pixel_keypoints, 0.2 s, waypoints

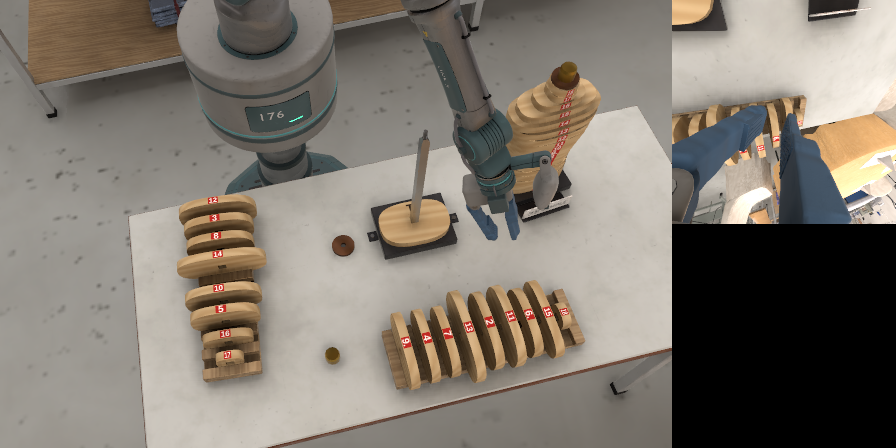R 339 13 1214, 37 65 66, 92 -14 -38, 23. Base. Camera 1283, -5 -48 -88

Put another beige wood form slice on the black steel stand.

R665496480659557484682552491 B500500500
